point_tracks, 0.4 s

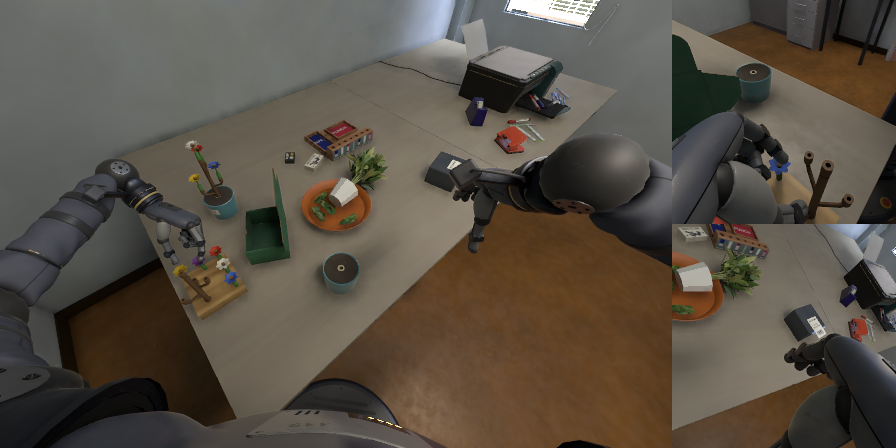R 236 -9 457, 0 62 79, 12 -78 61, 96, tips 15 -12 123, 21 106 124, 4 106 125, -13 107 122, -28 104 102. L -345 78 587, 8 96 26, -99 11 -8, 24, tips 15 -20 124, 15 -74 125, 6 -43 75, -10 -40 66, -21 -39 60. Base. Camera 682, 0 -62 -79
0: (499.6, 164.8, 0.363)
1: (472.7, 244.6, 0.422)
2: (459.8, 195.0, 0.493)
3: (0.015, -0.012, 0.123)
4: (0.021, 0.106, 0.124)
5: (0.004, 0.106, 0.125)
6: (-0.013, 0.107, 0.122)
7: (-0.028, 0.104, 0.102)
10: (173.3, 205.9, 0.555)
11: (176.3, 257.7, 0.585)
12: (196.0, 255.4, 0.588)
13: (0.015, -0.020, 0.124)
14: (0.015, -0.074, 0.125)
15: (0.006, -0.043, 0.075)
16: (-0.010, -0.040, 0.066)
17: (-0.021, -0.039, 0.060)
base: (0.000, 0.000, 0.000)

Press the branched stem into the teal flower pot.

0: (499.6, 164.7, 0.363)
1: (472.7, 244.6, 0.422)
2: (459.8, 195.0, 0.493)
10: (173.0, 210.7, 0.551)
11: (177.7, 262.4, 0.581)
12: (194.3, 260.5, 0.584)
13: (0.015, -0.025, 0.124)
14: (0.015, -0.070, 0.125)
15: (0.006, -0.044, 0.074)
